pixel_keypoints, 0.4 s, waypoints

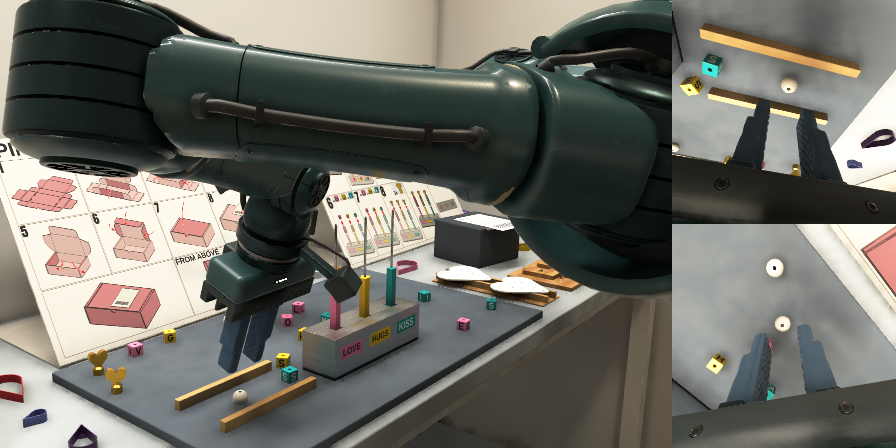R -88 83 1013, -16 97 16, -34 -21 92, 25. L -98 134 766, -26 86 43, -63 19 -75, 25. Base. Camera 370, 1 -98 -22

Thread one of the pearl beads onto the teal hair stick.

R444502503436636504427620504 L432546501391700501422681501 B500500500
